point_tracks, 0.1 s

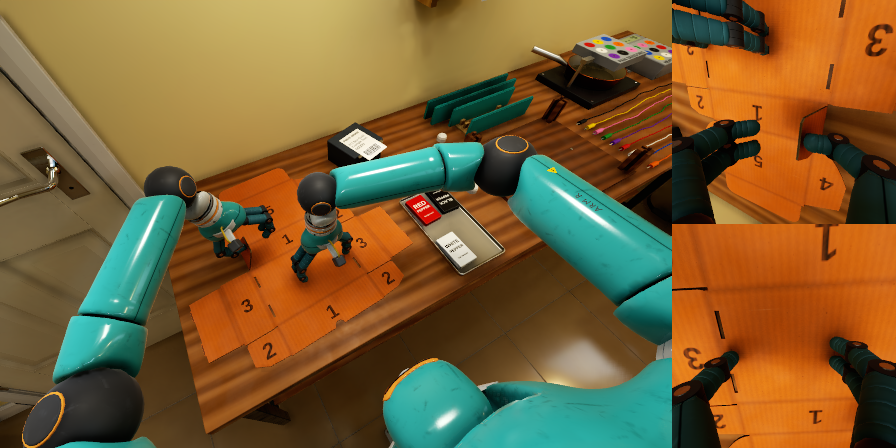R -27 86 690, 1 58 81, -85 43 -30, 100, tips 0 -59 145, 12 58 146, -12 59 146. L -181 39 668, 32 39 86, -78 62 1, 42, tips 0 28 128, 12 -31 131, -12 -31 131. Base. Camera 631, -1 -58 -82
0: (320.7, 231.3, 0.592)
1: (345.0, 248.4, 0.708)
2: (300.0, 273.0, 0.672)
3: (0.000, -0.059, 0.145)
4: (0.012, 0.058, 0.146)
5: (-0.012, 0.059, 0.146)
10: (218.4, 218.4, 0.564)
11: (243.0, 248.9, 0.668)
12: (264.5, 231.8, 0.667)
13: (0.000, 0.028, 0.128)
14: (0.012, -0.031, 0.131)
15: (-0.012, -0.031, 0.131)
base: (0.000, 0.000, 0.000)

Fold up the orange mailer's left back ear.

0: (320.5, 234.8, 0.602)
1: (345.2, 250.7, 0.717)
2: (300.5, 275.6, 0.681)
3: (0.000, -0.058, 0.146)
4: (0.012, 0.065, 0.146)
5: (-0.012, 0.058, 0.146)
10: (231.2, 218.9, 0.585)
11: (253.2, 248.1, 0.690)
12: (274.9, 230.8, 0.688)
13: (0.000, 0.030, 0.129)
